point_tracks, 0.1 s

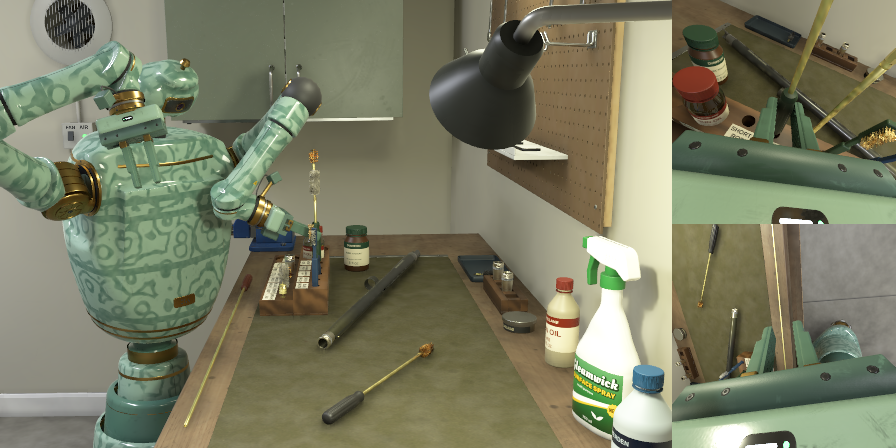R -336 -81 1277, 28 96 -6, -96 28 -8, 24. L -51 24 1647, 88 37 30, 26 17 -95, 19. Base. Camera 1397, -1 -98 -20
0: (127.5, 113.2, 1.284)
1: (157.5, 174.1, 1.278)
2: (133.3, 180.9, 1.275)
10: (265.2, 213.6, 1.610)
11: (314.8, 235.1, 1.628)
12: (311.0, 231.9, 1.665)
base: (0.000, 0.000, 0.000)

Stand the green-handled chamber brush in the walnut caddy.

0: (127.6, 113.4, 1.284)
1: (157.6, 174.3, 1.278)
2: (133.4, 181.0, 1.275)
10: (266.0, 215.5, 1.612)
11: (314.6, 236.0, 1.639)
12: (312.6, 234.4, 1.658)
